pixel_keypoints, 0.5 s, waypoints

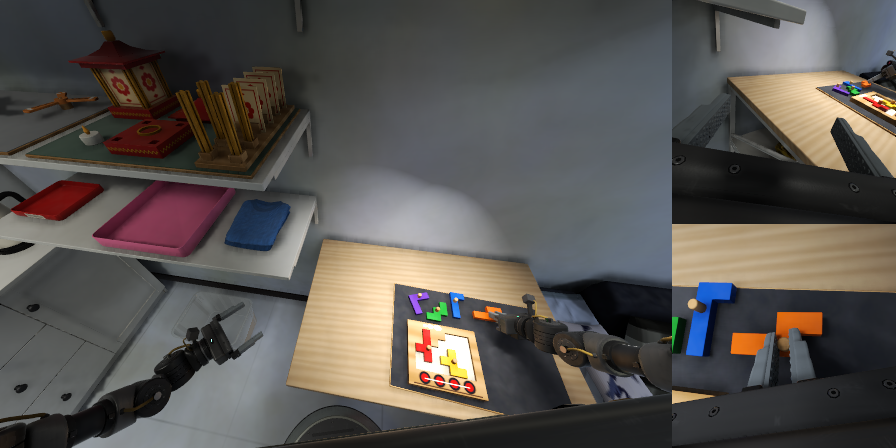R 574 328 834, -5 11 99, 100 -5 5, 13. L -269 299 718, 75 -42 51, 66 56 -50, 110. Base. Camera 883, 0 -70 -72

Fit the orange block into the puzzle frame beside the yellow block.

R683653420656634433663636427 L374682500 B500500500
